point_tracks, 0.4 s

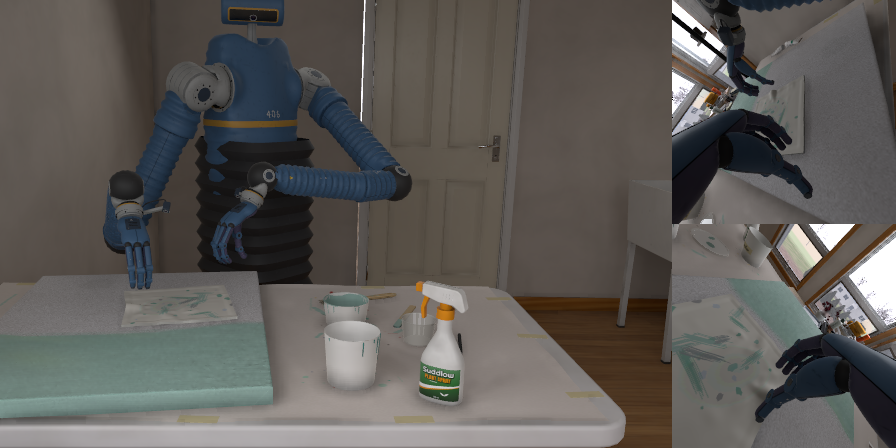R -472 134 1538, -1 98 21, 40 19 -89, 61, tips 15 3 144, 23 79 142, 6 79 142, -10 80 138. L -283 88 1750, -2 98 21, 63 -15 77, 61, tips 15 -3 143, 23 -79 142, 6 -79 142, -10 -80 138. Camera 567, 2 -98 -21
0: (138.4, 229.9, 1.513)
1: (138.8, 273.7, 1.574)
2: (143.0, 282.7, 1.501)
3: (0.015, 0.003, 0.144)
4: (0.023, 0.079, 0.142)
5: (0.006, 0.079, 0.142)
6: (-0.010, 0.080, 0.138)
10: (232.0, 212.4, 1.725)
11: (243.4, 252.3, 1.781)
12: (221.4, 257.7, 1.719)
13: (0.015, -0.003, 0.143)
14: (0.023, -0.079, 0.142)
15: (0.006, -0.079, 0.142)
16: (-0.010, -0.080, 0.138)

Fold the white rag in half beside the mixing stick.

0: (130.5, 227.2, 1.512)
1: (132.9, 270.9, 1.575)
2: (132.5, 280.2, 1.499)
4: (0.023, 0.080, 0.142)
5: (0.006, 0.080, 0.142)
10: (230.9, 210.4, 1.714)
11: (242.5, 250.6, 1.771)
12: (220.1, 256.1, 1.708)
14: (0.023, -0.080, 0.142)
15: (0.006, -0.080, 0.142)
16: (-0.010, -0.081, 0.138)
